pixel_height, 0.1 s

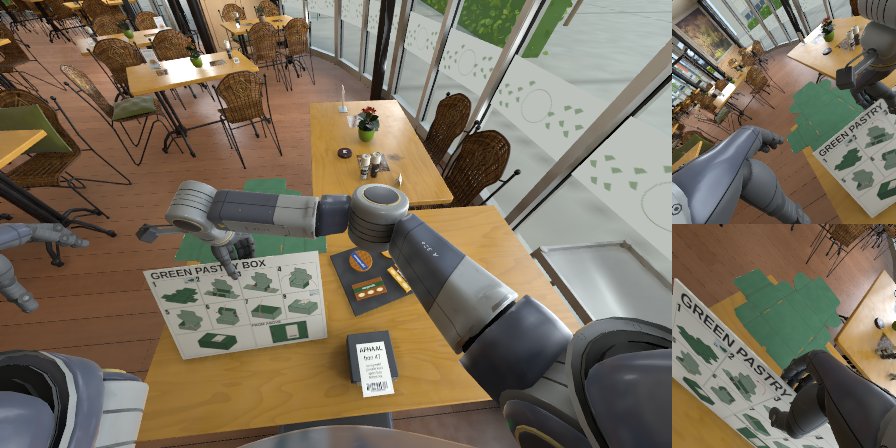R -249 509 260, 12 91 -41, -25 42 87, 33, tips 15 23 124, 21 69 125, 4 71 125, -12 70 122, -27 72 109. L -480 352 175, 0 100 0, 5 0 -100, 96, tips 15 12 123, 21 -106 124, 4 -106 125, -13 -107 122, -28 -104 102. Base. Head -3 52. Camera 757, 0 78 62, 100 0 0

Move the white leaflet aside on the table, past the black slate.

R235267248500500500494t500503500i500496500m500496500r500495500l500495500 L054270405500500500500 B500500500 E500500
